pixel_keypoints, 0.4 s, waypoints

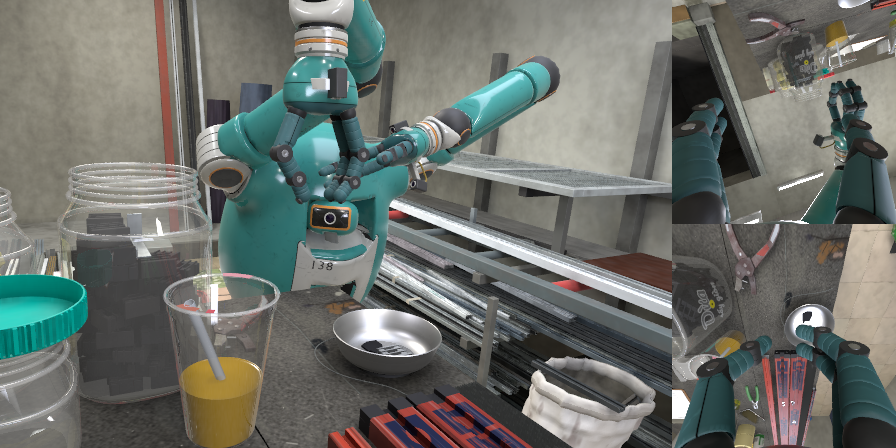R -19 -41 600, -1 99 15, 85 -7 52, 26, tips 0 -22 145, 12 21 147, -12 21 147. L 30 -87 797, -75 37 -54, 55 -11 -83, 126, tips 0 75 145, 12 -74 147, -12 -74 147. Camera 300, 6 -97 -23

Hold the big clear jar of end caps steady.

R392195443375362429418363439t500500500i500500500m500500500 L509432471499450452426450421
